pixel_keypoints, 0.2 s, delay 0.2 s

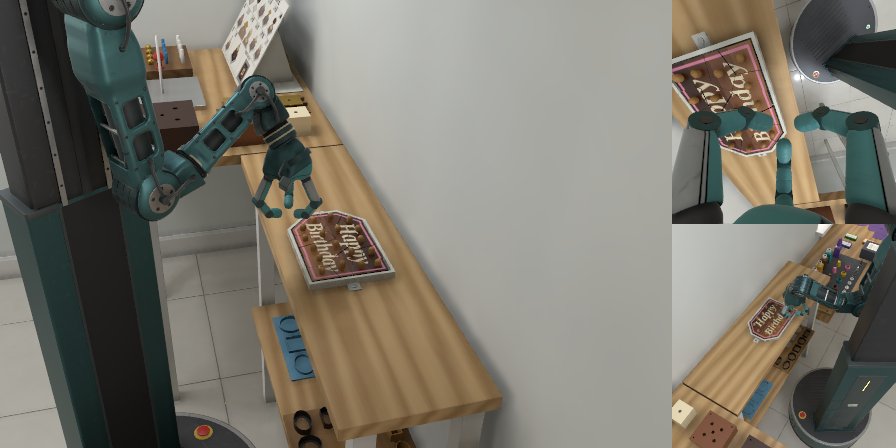R -94 -19 1402, -3 84 54, -87 -29 40, 27, tips 0 -22 137, 19 11 136, -19 11 136. Base. Camera 856, 3 -84 -54

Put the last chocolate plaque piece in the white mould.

done
